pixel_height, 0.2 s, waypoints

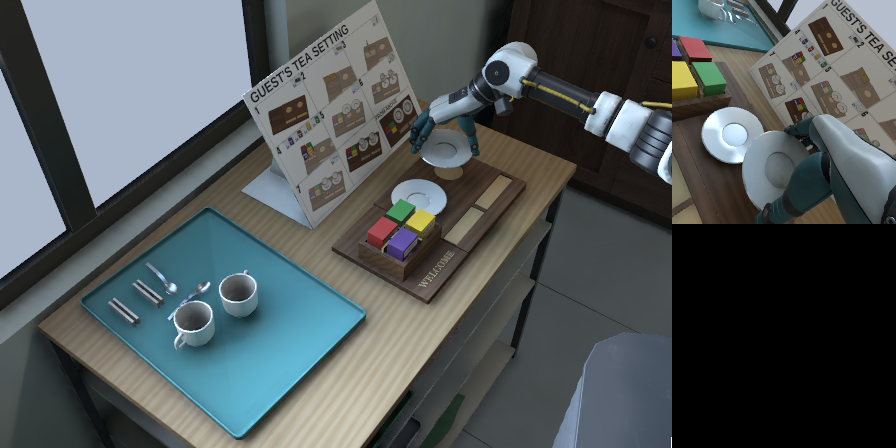R 203 961 1119, -3 100 -4, -99 -2 11, 96, tips 15 -15 122, 21 106 124, 4 103 126, -13 100 121, -27 99 105. Base. Camera 1061, -1 72 69, 100 1 0

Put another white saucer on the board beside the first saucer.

R449154065500502500493t500508502i500496501m500498500r500499500l500502500 B500500500
